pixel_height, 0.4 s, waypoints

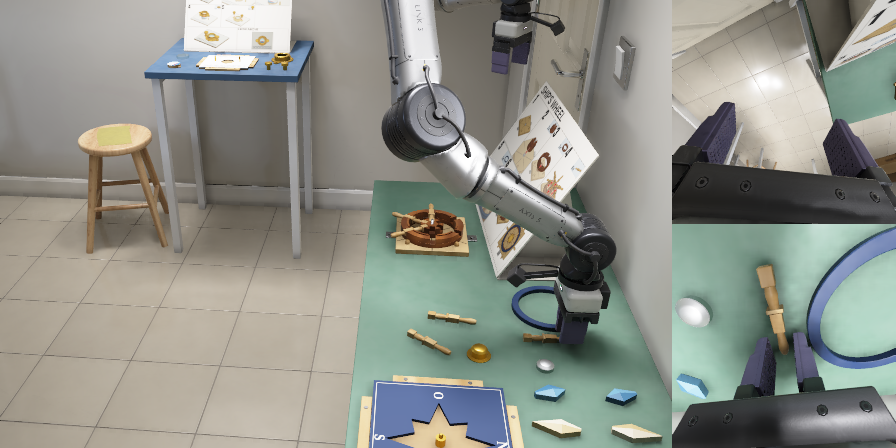R 393 746 968, 0 100 0, 7 0 100, 22. L 412 491 1669, 0 100 -1, -62 -1 -79, 94. Base. Camera 770, 0 49 87, 100 0 0

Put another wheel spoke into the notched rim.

R569334014500499500499 L509062280 B500500500
